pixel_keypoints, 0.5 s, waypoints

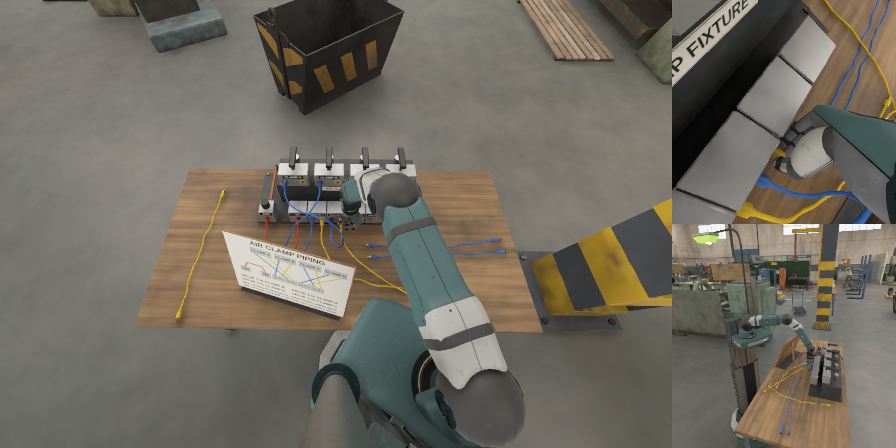R 24 -3 1046, -58 34 74, 80 41 44, 8, tips 11 37 123, 20 60 125, 4 60 125. Base. Head 34 63. Camera 1812, 0 -45 -89

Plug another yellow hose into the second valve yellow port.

R522478501502492504505494499t507518493i500484494m500493497 B500500500 E500500
